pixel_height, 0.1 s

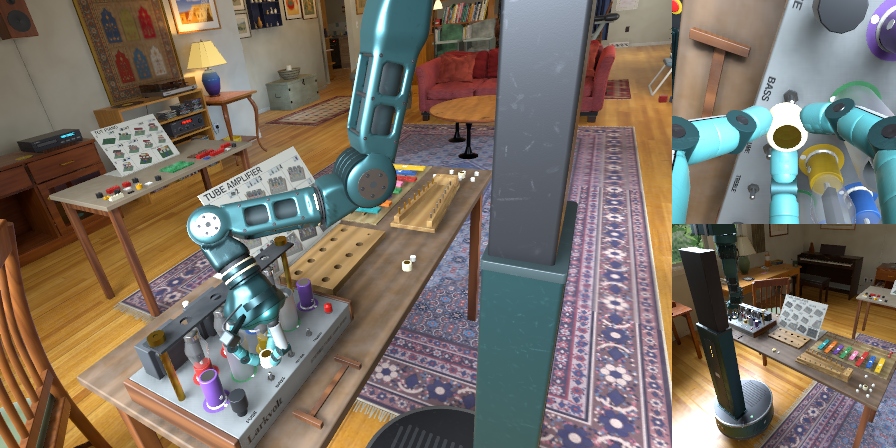R -183 504 525, -1 100 0, -75 -1 66, 20, tips 0 -17 151, 18 10 151, -15 9 151. Base. Camera 627, -6 45 89, 99 12 0

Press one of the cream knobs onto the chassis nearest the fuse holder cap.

R266359108500491499486t500519489i474484482m527487482 B500500500
